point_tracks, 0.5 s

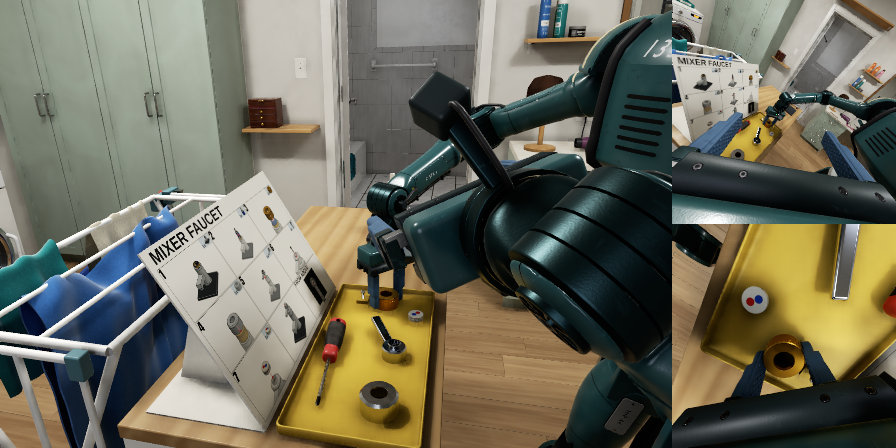R 103 150 959, 3 93 36, -85 22 -48, 49. L 91 -19 394, -10 -17 98, 92 -40 2, 110. Base. Camera 508, -3 -93 -36
0: (385.7, 242.5, 0.915)
1: (398.6, 291.5, 0.975)
2: (371.5, 301.4, 0.942)
10: (509.3, 224.9, 0.277)
11: (513.4, 169.9, 0.396)
12: (372.2, 231.4, 0.393)
base: (0.000, 0.000, 0.000)

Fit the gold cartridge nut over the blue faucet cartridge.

0: (385.9, 222.5, 0.919)
1: (396.8, 273.3, 0.976)
2: (373.8, 281.2, 0.948)
10: (509.4, 224.8, 0.277)
11: (513.5, 169.9, 0.396)
12: (372.3, 231.3, 0.393)
